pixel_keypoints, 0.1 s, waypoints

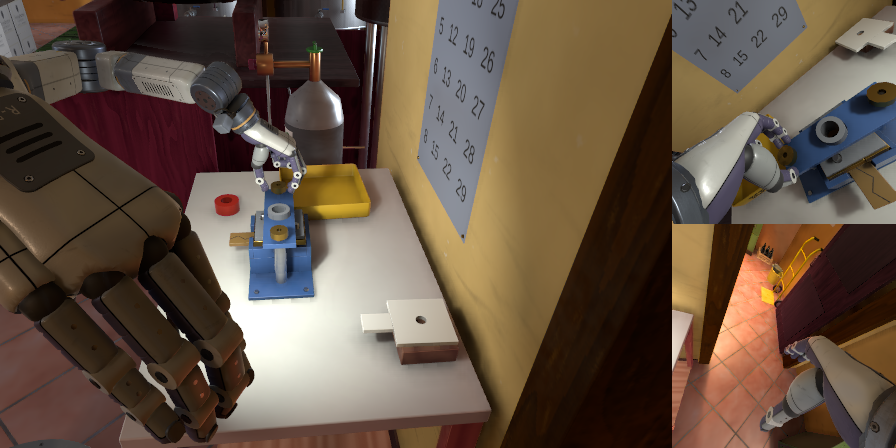R -107 64 257, -3 83 56, 92 23 -30, 96, tips 15 -12 123, 21 106 124, 4 106 125, -13 107 122, -28 104 102. L -117 -79 959, -4 82 57, -99 3 -10, 37, tips 15 -21 124, 24 -73 125, 6 -73 125, -10 -41 65, -22 -39 60. Base. Camera 598, 3 -83 -56

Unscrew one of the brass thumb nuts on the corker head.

R244366500 L440357501429435514456446486t500500500i500500500m500498500r500501501l501499499 B500500500
